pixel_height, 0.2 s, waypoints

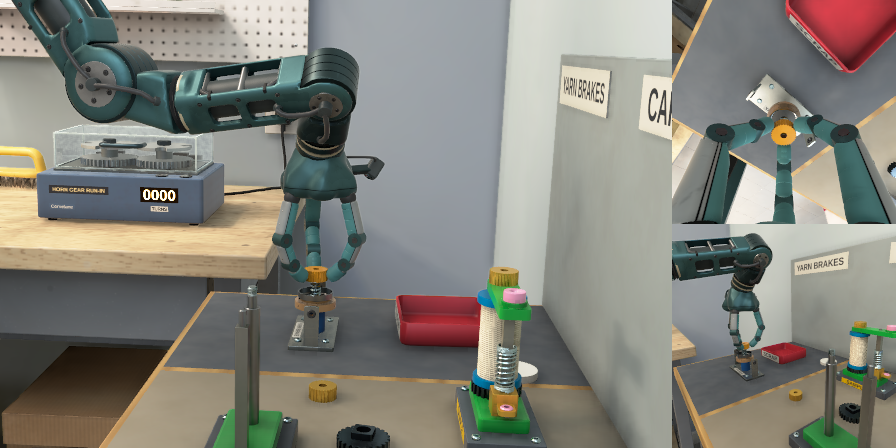R -17 276 1075, 0 100 0, 15 0 -99, 29, tips 0 -23 152, 19 11 152, -20 12 152. Camera 365, 1 20 98, 100 -3 0

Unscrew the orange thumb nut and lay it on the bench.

R315267089499526500511t500495500i505503500m495503500
